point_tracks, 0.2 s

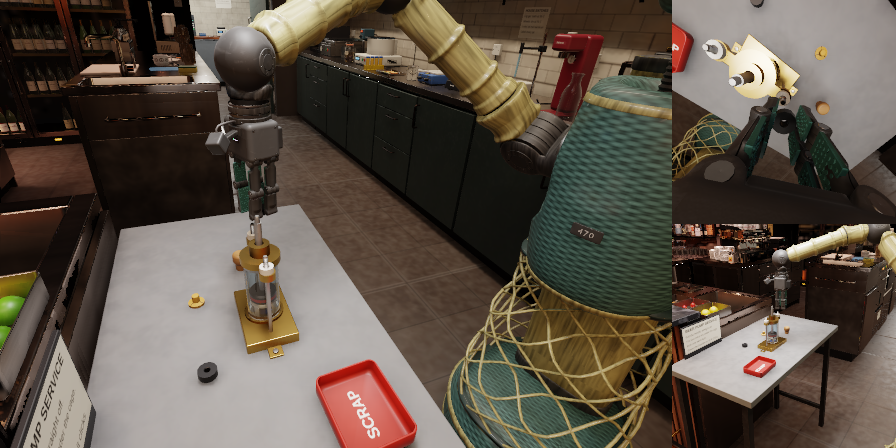R -138 -37 654, -3 87 49, -66 -38 64, 25. Base. Camera 496, 3 -87 -48
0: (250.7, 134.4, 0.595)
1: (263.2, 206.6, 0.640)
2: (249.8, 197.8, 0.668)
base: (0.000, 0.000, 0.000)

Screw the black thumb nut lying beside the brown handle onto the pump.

0: (250.8, 135.1, 0.595)
1: (259.2, 204.9, 0.647)
2: (253.2, 201.0, 0.659)
